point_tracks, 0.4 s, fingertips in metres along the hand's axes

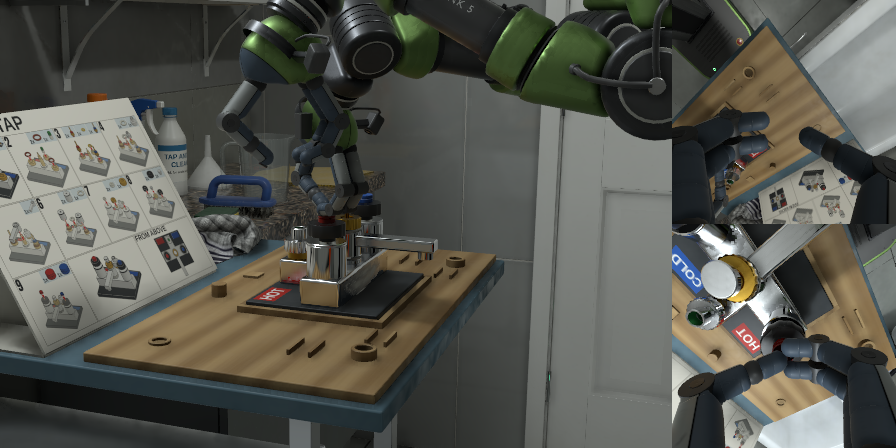R -12 -11 1204, 0 98 21, 64 16 -75, 0, tips 0 -6 126, 12 7 129, -12 6 129. L -54 -62 997, 0 98 21, -91 9 -40, 26, tips 0 22 129, 12 -21 131, -12 -21 130. Base. Camera 379, 0 -98 -21
0: (325.7, 120.2, 1.179)
1: (320.7, 213.3, 1.212)
2: (330.7, 215.7, 1.197)
3 thumb: (0.000, -0.006, 0.126)
4 index: (0.012, 0.007, 0.129)
5 middle: (-0.012, 0.006, 0.129)
10: (282.4, 48.5, 0.972)
11: (263.4, 165.6, 0.988)
12: (303.9, 162.9, 1.006)
13 thumb: (0.000, 0.022, 0.129)
14 index: (0.012, -0.021, 0.131)
15 middle: (-0.012, -0.021, 0.130)
base: (0.000, 0.000, 0.000)

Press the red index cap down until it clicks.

0: (325.4, 124.9, 1.182)
1: (316.9, 216.7, 1.220)
2: (333.7, 221.0, 1.194)
3 thumb: (0.000, -0.013, 0.130)
4 index: (0.012, 0.012, 0.131)
5 middle: (-0.012, 0.011, 0.131)
10: (283.6, 47.9, 0.972)
11: (264.4, 165.0, 0.987)
12: (305.2, 162.4, 1.006)
15 middle: (-0.012, -0.021, 0.131)
